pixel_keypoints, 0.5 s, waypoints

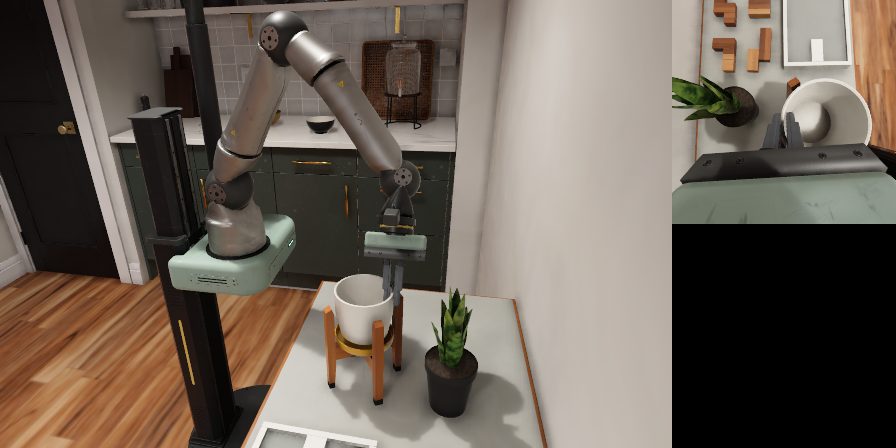R 103 139 830, -8 99 -7, -99 -7 15, 7. Base. Camera 677, -4 -91 -42

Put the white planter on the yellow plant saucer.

R559524507559620508549618506
